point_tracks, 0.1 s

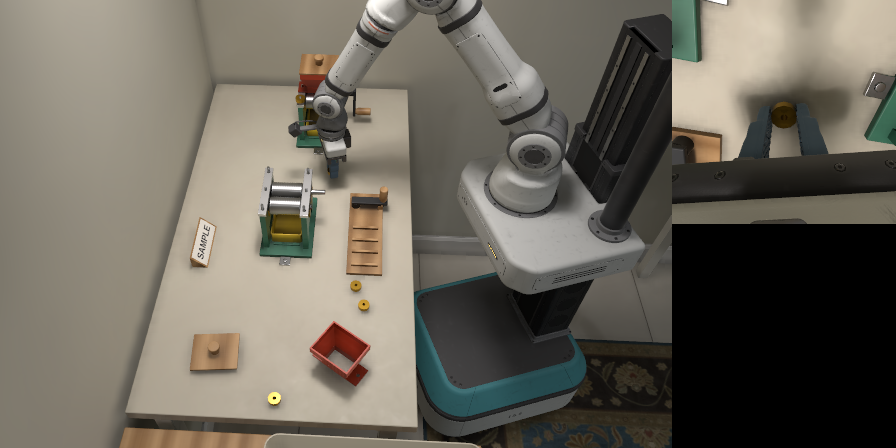R -9 -139 1556, 1 63 77, -23 -75 62, 24. Base. Camera 1142, -1 -63 -77
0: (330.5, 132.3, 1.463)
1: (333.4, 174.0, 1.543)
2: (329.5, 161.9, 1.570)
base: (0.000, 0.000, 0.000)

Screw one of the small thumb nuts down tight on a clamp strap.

0: (327.7, 124.3, 1.439)
1: (330.7, 163.5, 1.526)
2: (326.9, 158.5, 1.538)
